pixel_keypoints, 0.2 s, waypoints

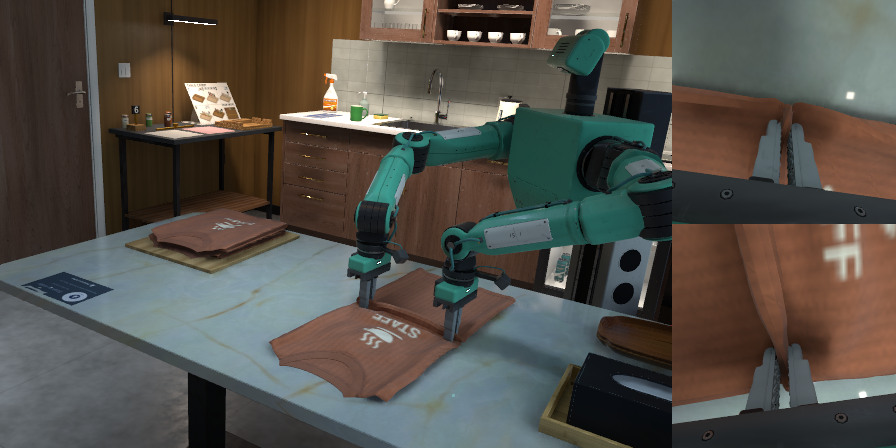R 71 184 1378, -7 96 28, -61 18 -77, 9. L 245 233 1252, -7 96 28, -61 18 -77, 7. Base. Camera 1338, 6 -96 -28

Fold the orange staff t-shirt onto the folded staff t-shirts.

R534546500532615499527619503 L620587501611667503615662499 B500500500
